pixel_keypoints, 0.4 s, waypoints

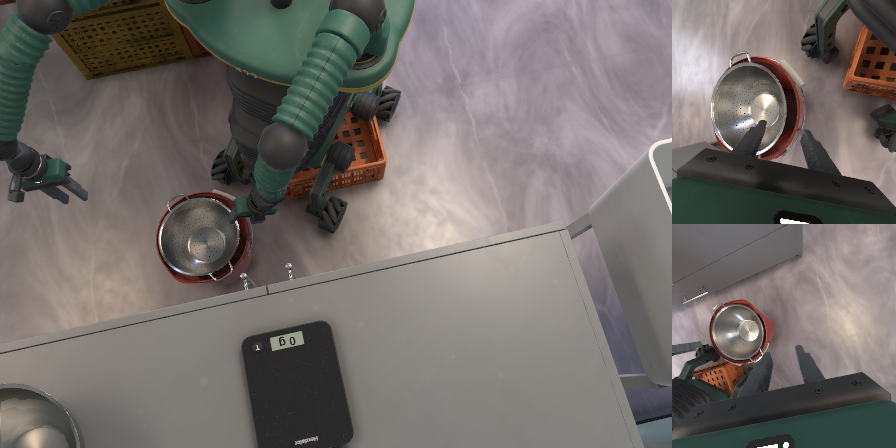R -658 -69 1392, 17 37 91, -98 17 11, 40. L -263 -18 1583, -40 25 88, 89 -11 44, 60. Camera 1857, -1 -28 -96

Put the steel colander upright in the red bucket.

R208425500 L420470495422485496395489496
